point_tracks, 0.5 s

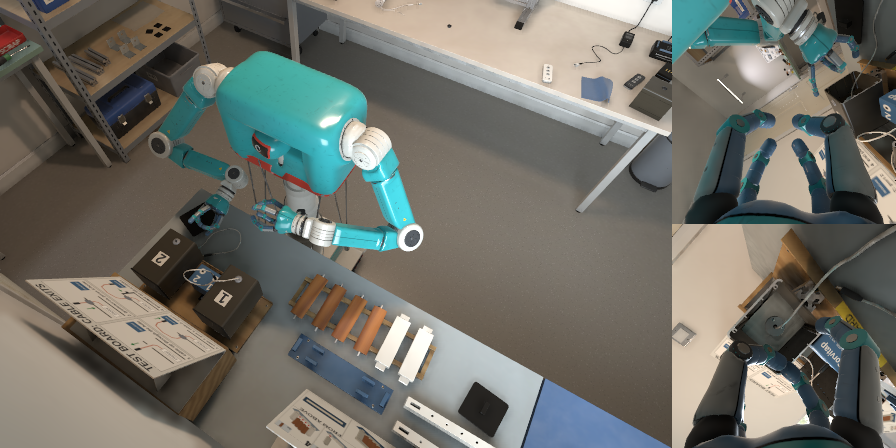R -457 15 1407, -52 83 -19, 85 47 -25, 0, tips 0 -6 109, 52 0 123, 0 5 109, -81 0 119. L -237 -38 1257, -93 -29 24, 11 39 91, 29, tips 0 21 123, 22 0 123, 0 -21 123, -22 0 123. Base. Camera 1337, 2 -53 -85
0: (220.6, 198.3, 1.430)
1: (198.2, 225.9, 1.410)
2: (202.7, 228.7, 1.405)
3: (0.000, -0.006, 0.109)
4: (0.052, 0.000, 0.123)
5: (0.000, 0.005, 0.109)
6: (-0.081, 0.000, 0.119)
10: (292.6, 222.0, 1.228)
11: (259.2, 213.9, 1.280)
12: (254.5, 207.1, 1.235)
13: (0.000, 0.021, 0.123)
14: (0.022, 0.000, 0.123)
15: (0.000, -0.021, 0.123)
16: (-0.022, 0.000, 0.123)
base: (0.000, 0.000, 0.000)

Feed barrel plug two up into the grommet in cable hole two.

0: (219.5, 192.5, 1.396)
1: (203.4, 222.6, 1.419)
2: (207.9, 225.3, 1.414)
5: (0.000, 0.003, 0.108)
10: (292.6, 221.9, 1.228)
11: (259.2, 213.9, 1.280)
12: (254.5, 207.0, 1.235)
15: (0.000, -0.022, 0.123)
16: (-0.023, 0.000, 0.123)
